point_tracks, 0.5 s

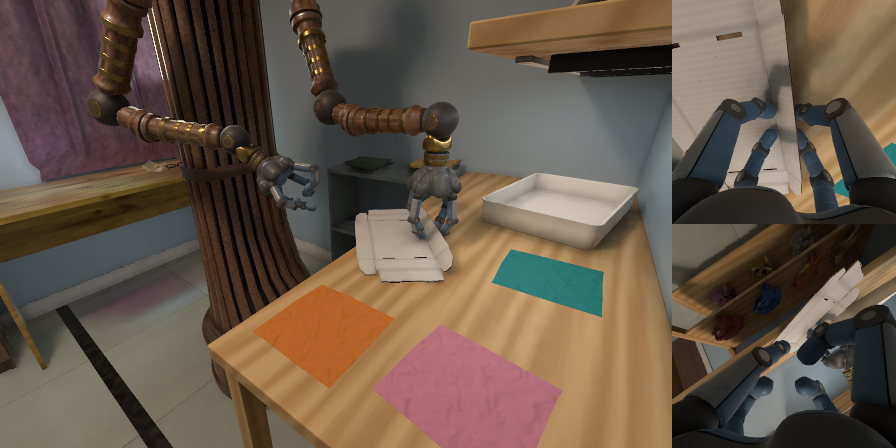R -70 -53 885, 76 65 5, 59 -65 -48, 15, tips 0 0 179, 34 0 132, 0 35 132, -34 0 132. L 252 16 836, 3 91 41, 82 -26 52, 38, tips 0 28 179, 29 0 179, 0 -29 179, -29 0 179. Base. Camera 1178, -4 -92 -40
0: (278.4, 177.1, 0.879)
1: (307.2, 208.8, 0.893)
2: (313.9, 200.4, 0.876)
3: (0.000, 0.000, 0.179)
4: (0.034, 0.000, 0.132)
5: (0.000, 0.035, 0.132)
6: (-0.034, 0.000, 0.132)
10: (432.3, 186.2, 0.787)
11: (435.0, 226.0, 0.851)
12: (420.9, 231.7, 0.821)
13: (0.000, 0.028, 0.179)
14: (0.029, 0.000, 0.179)
15: (0.000, -0.029, 0.179)
16: (-0.029, 0.000, 0.179)
base: (0.000, 0.000, 0.000)

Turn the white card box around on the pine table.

0: (278.4, 177.2, 0.879)
1: (307.2, 208.8, 0.893)
2: (313.9, 200.5, 0.876)
3: (0.000, 0.000, 0.178)
10: (431.9, 188.7, 0.768)
11: (437.2, 230.4, 0.825)
12: (418.4, 234.2, 0.808)
14: (0.029, 0.001, 0.180)
16: (-0.027, -0.001, 0.178)
